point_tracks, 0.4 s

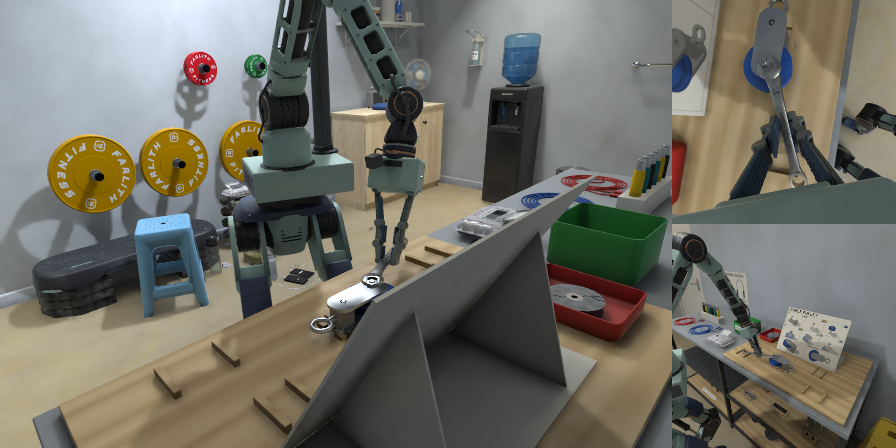R 100 57 836, -10 99 3, -91 -11 40, 17. Base. Camera 424, -4 -94 -35
0: (393.7, 190.4, 0.832)
1: (396.2, 253.8, 0.829)
2: (377.9, 251.2, 0.843)
base: (0.000, 0.000, 0.000)

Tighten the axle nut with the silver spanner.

0: (393.9, 190.9, 0.828)
1: (392.3, 254.1, 0.827)
2: (381.8, 252.6, 0.835)
